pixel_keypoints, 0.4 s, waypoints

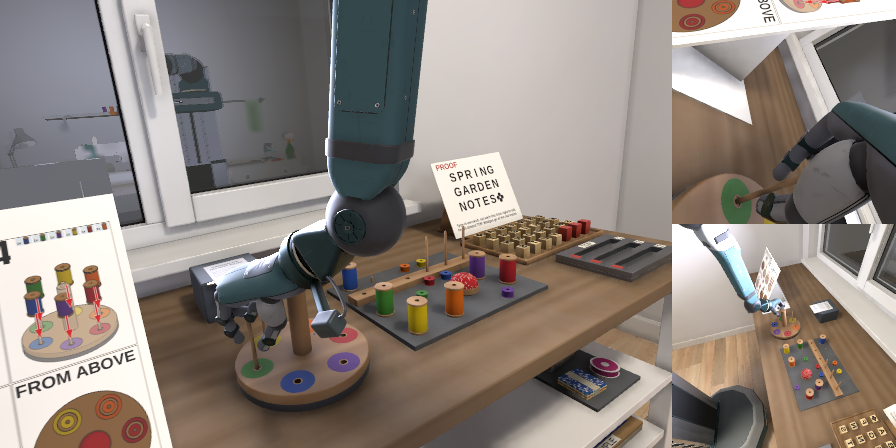R -107 143 496, -11 81 58, -97 -22 13, 9, tips 15 30 124, 15 63 125, 7 45 68. Base. Camera 323, -9 -96 -26

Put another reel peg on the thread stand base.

R415572504427682503409674502t500501500i500500500m499499508 B500500500
